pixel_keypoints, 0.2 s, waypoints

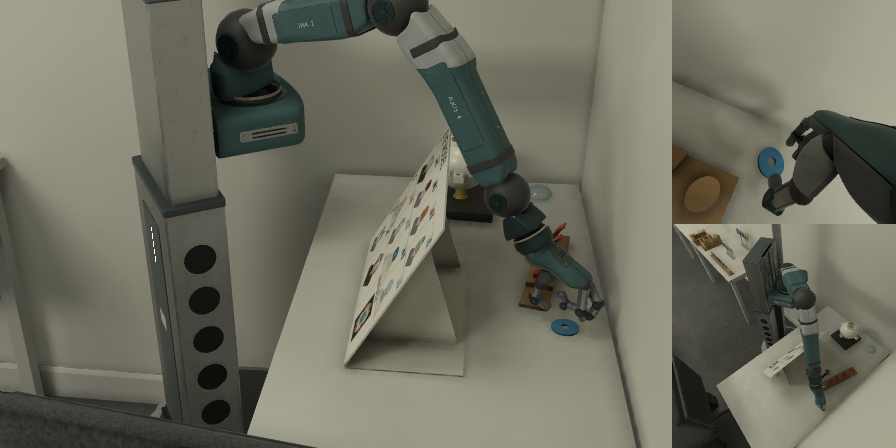R 389 156 1521, 2 88 47, 83 25 -50, 31, tips 16 15 110, 16 79 110, 6 44 74. Base. Camera 887, -2 -88 -47

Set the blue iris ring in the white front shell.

R732544500710627501741643499t500498500i500501500m500500501 B500500500
